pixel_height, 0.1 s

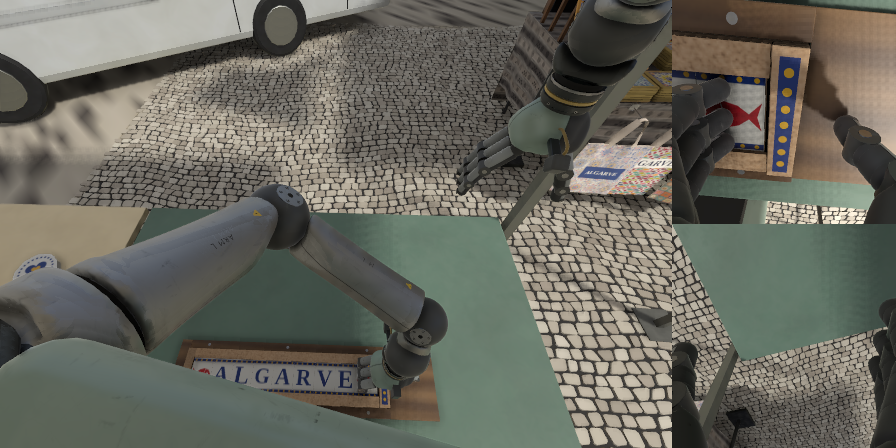R 284 357 346, 0 100 0, -97 0 24, 126, tips 0 -75 145, 23 74 147, 0 74 147, -23 74 147. L 111 779 133, -4 100 0, 100 4 -4, 75, tips 0 47 145, 23 -46 147, 0 -46 147, -23 -46 147. Base. Head 14 53. Camera 809, 0 80 60, 100 0 0

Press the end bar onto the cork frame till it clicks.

R509184453500500500500 L383378032500500500501t500500500i500499500m500500500r500500500 B500500500 E499500
